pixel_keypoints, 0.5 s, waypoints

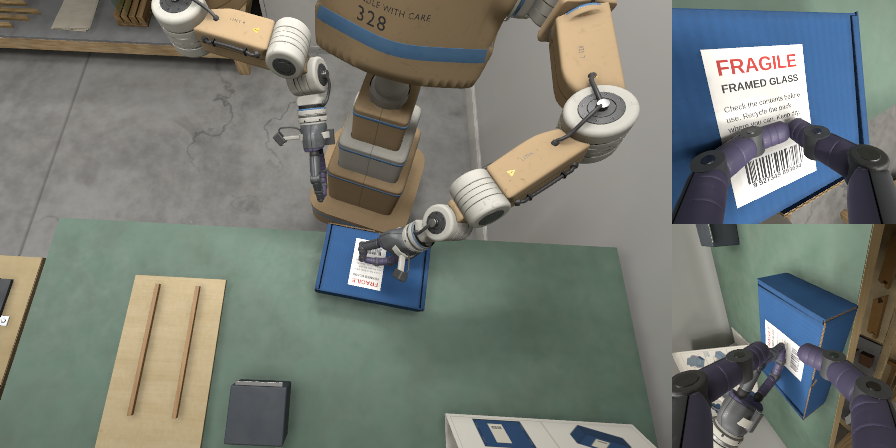R -32 -69 710, 10 94 33, 11 -34 93, 21, tips 0 -19 146, 0 18 147. L 73 83 751, -54 36 76, -82 -42 -38, 0, tips 0 10 145, 0 -3 142. Base. Camera 824, 1 -29 -96

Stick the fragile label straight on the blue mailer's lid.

R478369500483456500486449500t500500500i500501500 L562560483523578483531584486t500498499i500494504
